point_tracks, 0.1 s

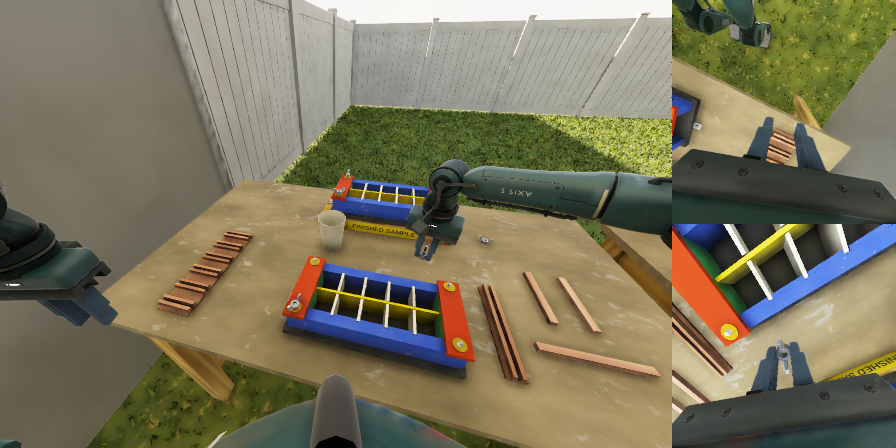R 222 74 567, 0 78 62, -86 -32 40, 18. L -369 139 340, 0 79 61, -100 1 -2, 30. Base. Head 0 38. Camera 533, 0 -79 -62
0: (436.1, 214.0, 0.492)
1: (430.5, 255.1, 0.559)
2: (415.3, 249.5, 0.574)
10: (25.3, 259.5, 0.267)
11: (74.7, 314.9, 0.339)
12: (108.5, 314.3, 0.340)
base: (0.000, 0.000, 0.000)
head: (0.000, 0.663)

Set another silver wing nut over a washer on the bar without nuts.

0: (444.9, 213.8, 0.474)
1: (434.4, 254.4, 0.546)
2: (425.7, 252.9, 0.550)
10: (26.2, 259.5, 0.267)
11: (75.4, 314.9, 0.339)
12: (109.2, 314.3, 0.340)
